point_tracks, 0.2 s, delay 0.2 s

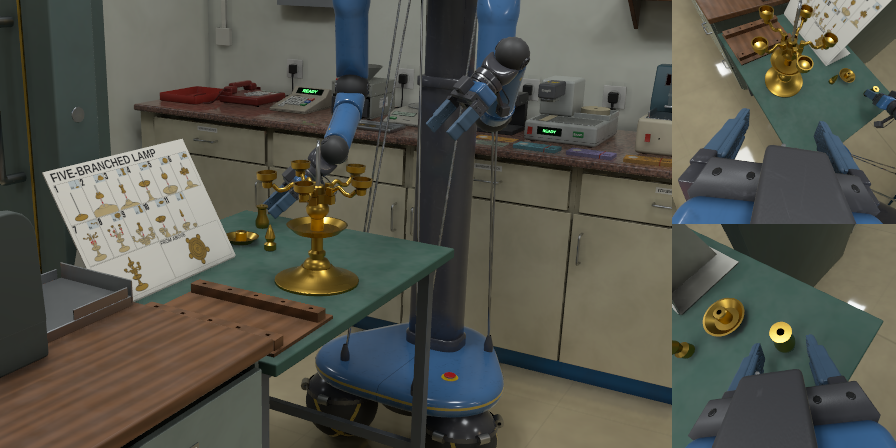R -167 -41 2324, -73 68 0, -26 -28 92, 61. L 235 -209 1947, -68 73 -3, -33 -27 90, 94. Base. Camera 673, 2 -96 -28
0: (304.6, 175.9, 2.325)
1: (274.1, 211.5, 2.287)
2: (268.0, 203.4, 2.361)
10: (479.8, 87.3, 1.951)
11: (431.5, 123.0, 1.999)
12: (454.4, 132.0, 1.896)
base: (0.000, 0.000, 0.000)

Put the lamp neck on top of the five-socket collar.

0: (296.3, 183.3, 2.324)
1: (265.6, 219.1, 2.286)
2: (259.7, 210.8, 2.361)
10: (479.7, 87.4, 1.951)
11: (431.4, 123.1, 1.999)
12: (454.3, 132.1, 1.896)
